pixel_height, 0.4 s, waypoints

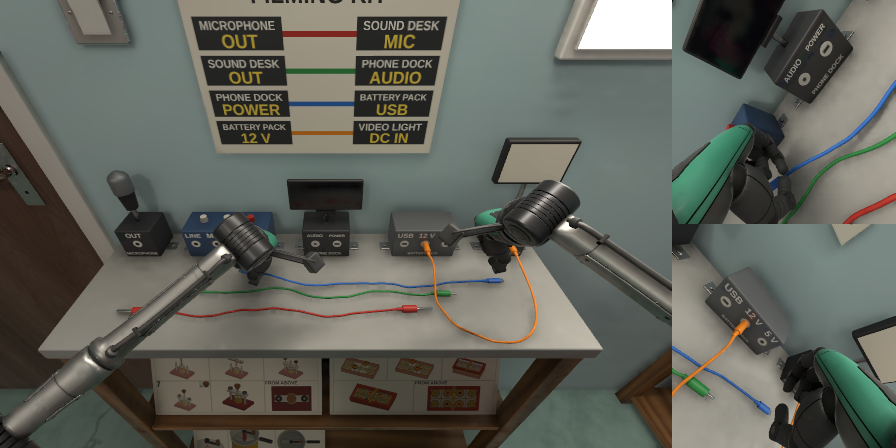R 284 417 414, 28 96 3, 0 -3 100, 6, tips 17 31 107, 18 62 108, 7 43 74, -10 40 66, -21 39 60. L -154 475 429, -28 96 5, -9 2 -100, 0, tips 17 -37 107, 19 -53 108, 6 -44 67, -10 -40 59, -21 -40 54. Base. Head 0 34. Camera 497, 0 63 78, 100 0 0

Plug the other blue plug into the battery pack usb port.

R449258080500500500501i500500500m499500499l500500500 L222273022500500500500t501496498i501503498m500499499r499498500l500499500 B500500500 E500499
